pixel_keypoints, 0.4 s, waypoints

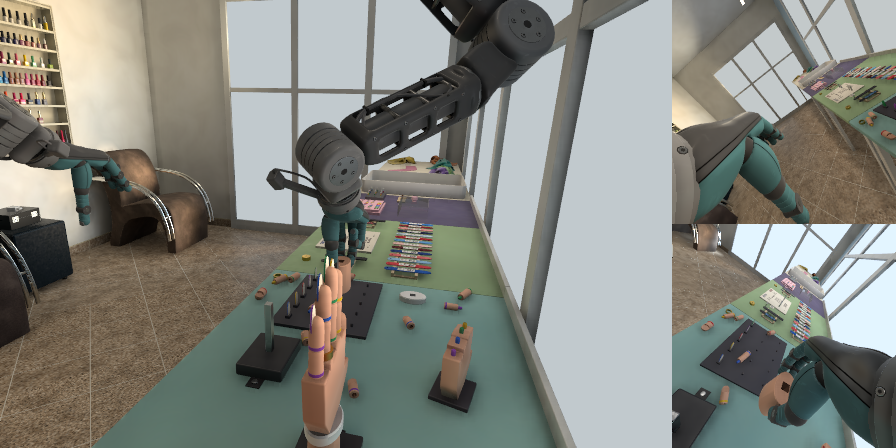R 7 70 678, -1 96 27, 31 -26 92, 48, tips 15 15 124, 24 78 126, 6 77 125, -10 42 56. L -437 -43 746, 3 81 58, -18 58 -80, 96, tips 15 12 123, 21 -106 124, 4 -106 125, -13 -107 122. Camera 425, 2 -96 -28

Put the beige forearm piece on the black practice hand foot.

R438453442433570453446552438t501525495i499486498m500487497r500500500 L245377500249491500289442500
